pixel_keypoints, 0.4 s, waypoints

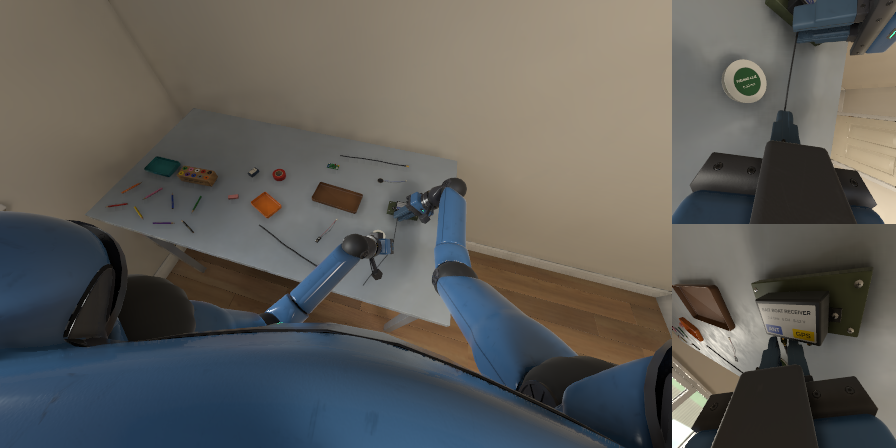R 246 -31 891, -56 35 75, 79 49 37, 15. L 193 81 818, 62 7 78, 78 -8 -62, 0. Base. Camera 1590, 0 -51 -86

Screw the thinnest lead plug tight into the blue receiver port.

R577459489557484508565489495 L536532500556532496549532504 B500500500
